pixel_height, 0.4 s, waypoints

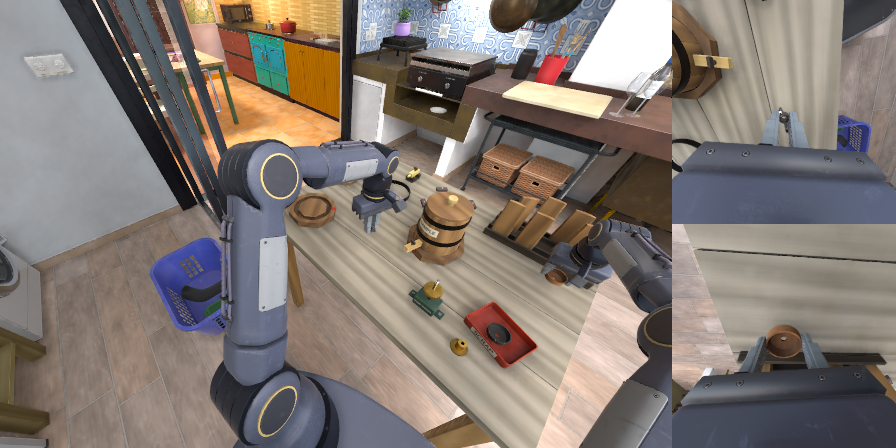R 634 598 396, 18 96 21, -77 0 64, 49. L 102 513 508, 0 100 0, -89 0 -46, 12. Base. Camera 657, 0 70 71, 100 0 0

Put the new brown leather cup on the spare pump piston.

R535261148500500500499 L370226143500500500488 B500500500
